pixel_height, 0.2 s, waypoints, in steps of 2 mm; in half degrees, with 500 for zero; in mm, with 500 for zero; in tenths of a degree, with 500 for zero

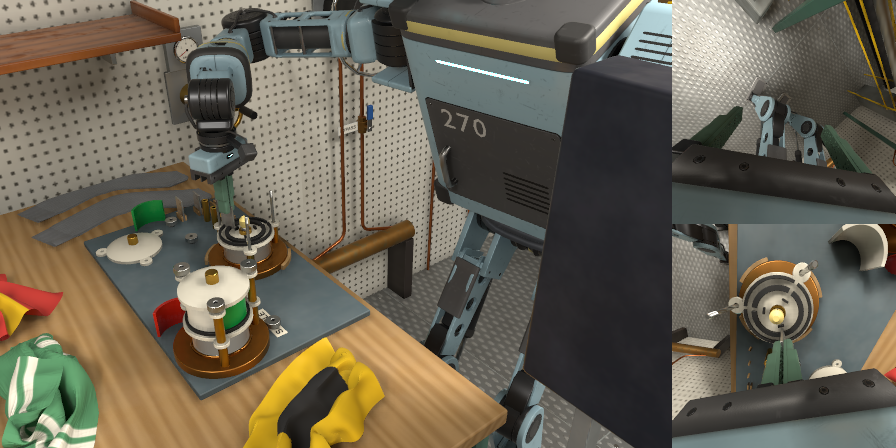R -221 566 1038, 0 100 0, -50 0 -86, 2. L 369 779 803, -26 95 15, -88 -30 37, 110. Base. Camera 1487, -1 51 86, 100 3 0

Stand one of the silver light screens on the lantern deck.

R226203462500500500498 L562371354 B499500500
